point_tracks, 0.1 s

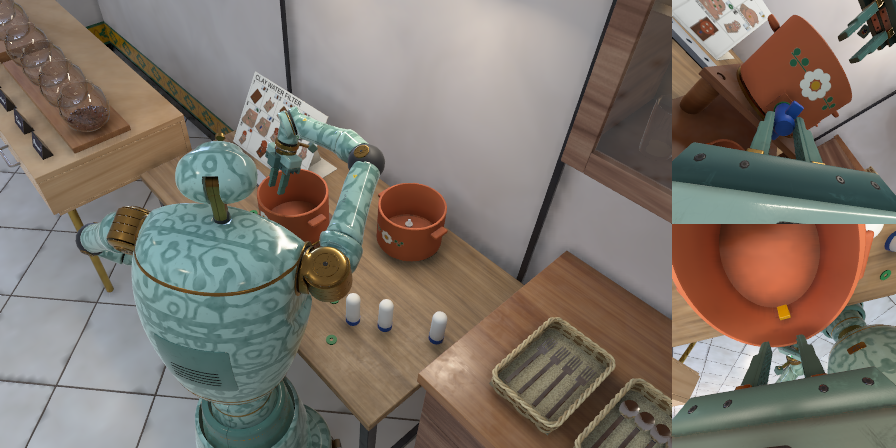R -175 -111 1675, -26 81 53, 63 55 -55, 36. L -258 50 1742, 77 -47 43, 49 0 -87, 27. Base. Camera 1429, -1 -70 -72
0: (284.4, 149.8, 1.612)
1: (270.6, 180.6, 1.690)
2: (281.3, 190.3, 1.660)
10: (217.7, 258.3, 1.690)
11: (254.1, 239.3, 1.721)
12: (248.6, 238.9, 1.762)
base: (0.000, 0.000, 0.000)

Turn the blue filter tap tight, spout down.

0: (284.5, 149.8, 1.612)
1: (270.6, 180.5, 1.690)
2: (281.3, 190.3, 1.660)
10: (217.6, 258.1, 1.691)
11: (254.8, 242.1, 1.729)
12: (247.9, 236.1, 1.756)
